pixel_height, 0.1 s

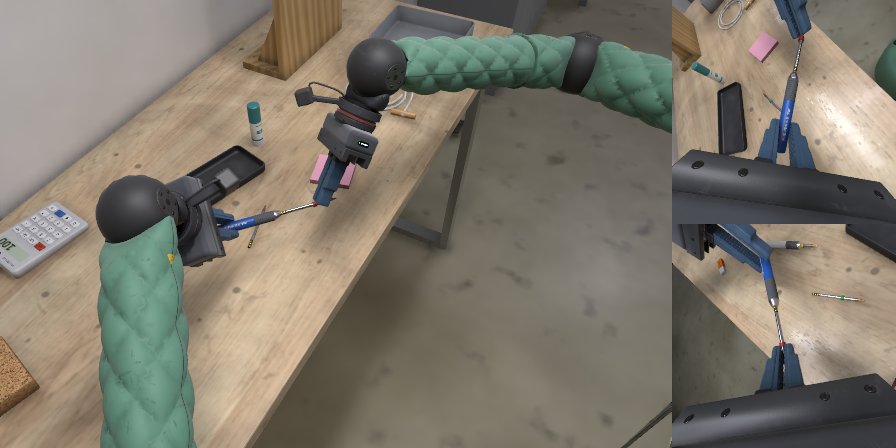R -22 615 623, -39 80 -46, -34 34 88, 4. L -164 617 559, 30 75 58, 31 50 -81, 15. Camera 735, 0 74 68, 100 0 0

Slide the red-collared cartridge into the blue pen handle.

R313198119500499500496 L226226118500500500485
